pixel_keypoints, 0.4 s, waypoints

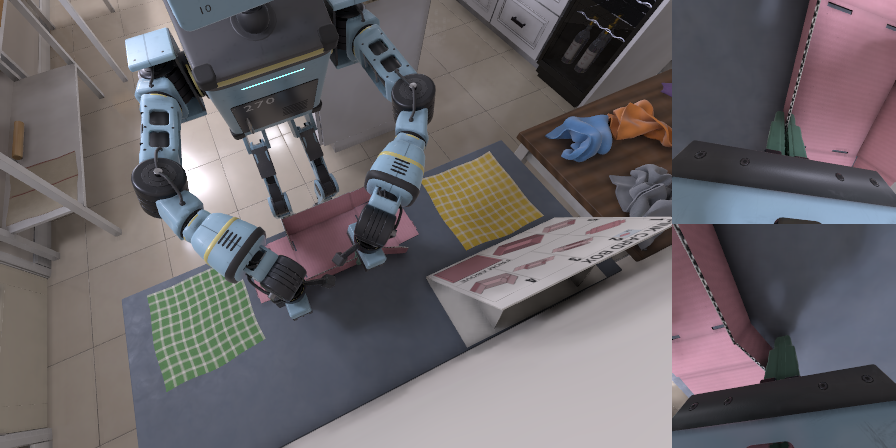R -91 200 791, 6 45 89, 39 81 -43, 0. L 63 93 822, -9 44 89, -40 -84 37, 2. Base. Camera 819, -6 -45 -89

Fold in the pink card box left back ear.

R444581519453594518455608514 L530526505522548503523555506 B500500500
